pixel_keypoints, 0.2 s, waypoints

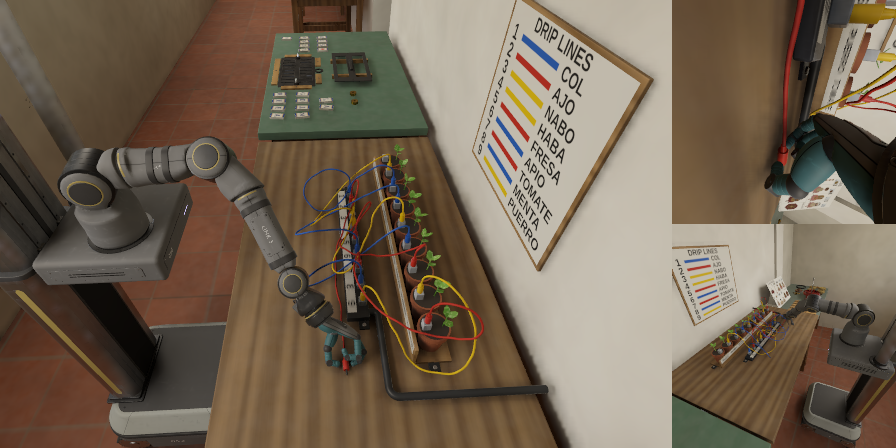R 21 309 814, 3 99 -10, 99 -2 12, 12, tips 14 22 90, 14 57 91, 5 37 62. Base. Camera 1613, 0 -71 -70

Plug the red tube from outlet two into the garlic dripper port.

R507628502502714503514712502t501505500i501495500m500500500 B500500500
